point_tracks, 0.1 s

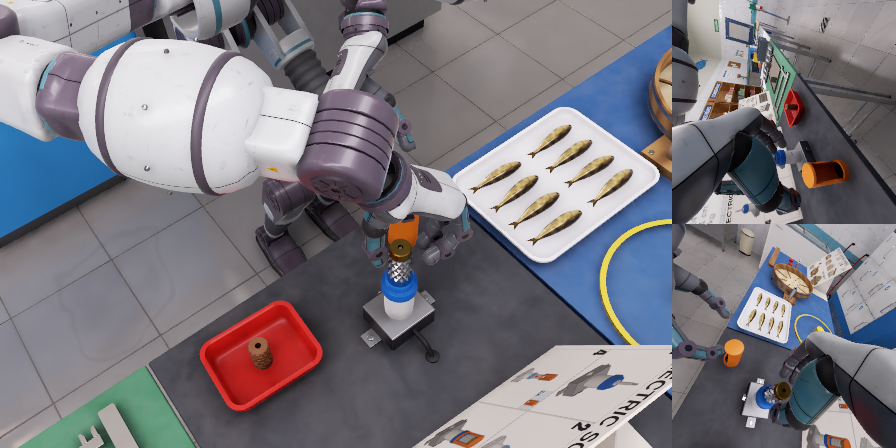R 85 31 838, -12 63 76, 93 -20 31, 46, tips 22 25 153, 30 91 154, 6 90 155. L 65 -93 964, 53 81 26, 72 -59 37, 74, tips 21 -10 153, 30 -105 154, 5 -105 154. Camera 890, -6 -58 -81
0: (424.6, 182.1, 0.746)
1: (379.2, 253.7, 0.827)
2: (426.7, 242.4, 0.848)
3: (0.022, 0.025, 0.153)
4: (0.030, 0.091, 0.154)
5: (0.006, 0.090, 0.155)
10: (336.1, 85.4, 0.933)
11: (403.1, 139.7, 0.981)
12: (357.3, 176.3, 0.946)
13: (0.021, -0.010, 0.153)
14: (0.030, -0.105, 0.154)
15: (0.005, -0.105, 0.154)

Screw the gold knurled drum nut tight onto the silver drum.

0: (428.8, 172.3, 0.753)
1: (383.7, 244.4, 0.834)
2: (430.1, 233.3, 0.854)
10: (336.0, 85.1, 0.933)
11: (403.0, 139.6, 0.981)
12: (357.1, 176.1, 0.946)
13: (0.021, -0.011, 0.153)
